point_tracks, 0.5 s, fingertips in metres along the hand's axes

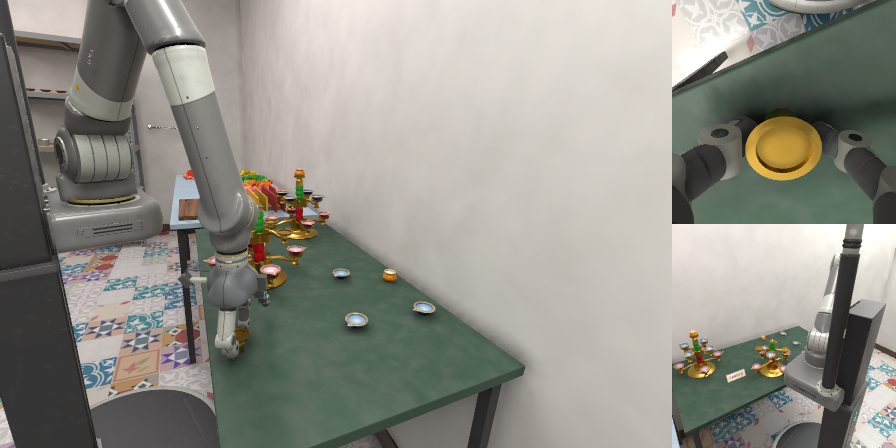R -205 240 675, -4 94 33, 3 -33 94, 34, tips 0 -30 176, 30 125 157, 0 27 178, -30 124 157. Base. Camera 455, 5 -96 -28
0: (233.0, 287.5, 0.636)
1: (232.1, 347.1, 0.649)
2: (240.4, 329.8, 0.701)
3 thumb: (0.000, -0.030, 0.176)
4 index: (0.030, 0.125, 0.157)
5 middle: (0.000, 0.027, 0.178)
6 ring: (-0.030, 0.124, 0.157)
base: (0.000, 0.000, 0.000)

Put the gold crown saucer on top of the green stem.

0: (232.8, 283.1, 0.633)
1: (233.8, 339.1, 0.658)
2: (238.5, 329.5, 0.687)
3 thumb: (0.000, -0.018, 0.173)
4 index: (0.030, 0.114, 0.166)
5 middle: (0.000, 0.010, 0.173)
6 ring: (-0.030, 0.114, 0.165)
